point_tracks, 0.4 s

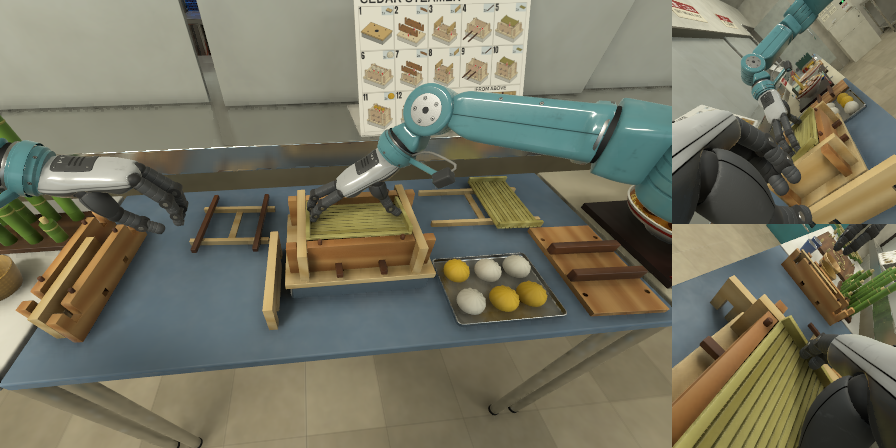R 41 -14 538, 4 64 77, -100 9 -2, 96, tips 17 -26 114, 21 130 107, 4 130 108. L -250 -5 420, 39 57 72, -88 47 10, 20, tips 15 -29 124, 23 -64 125, 7 -64 126. Base. Head -5 45. Camera 497, 0 -71 -70
0: (358.4, 165.3, 0.446)
1: (387.3, 213.0, 0.539)
2: (326.2, 218.2, 0.537)
3: (0.017, -0.026, 0.114)
4: (0.021, 0.130, 0.107)
5: (0.004, 0.130, 0.108)
10: (80.9, 160.3, 0.333)
11: (154.2, 226.1, 0.422)
12: (176.3, 213.3, 0.418)
13: (0.015, -0.029, 0.124)
14: (0.023, -0.064, 0.125)
15: (0.007, -0.064, 0.126)
base: (0.000, 0.000, 0.000)
head: (-0.095, 0.778)

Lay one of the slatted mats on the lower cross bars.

0: (359.5, 181.4, 0.460)
1: (385.7, 221.8, 0.560)
2: (326.8, 227.0, 0.555)
3: (0.026, -0.058, 0.077)
4: (0.020, 0.147, 0.092)
5: (0.004, 0.157, 0.084)
10: (81.1, 160.2, 0.333)
11: (154.5, 225.9, 0.422)
12: (176.4, 213.3, 0.418)
15: (0.006, -0.064, 0.126)
head: (-0.096, 0.779)
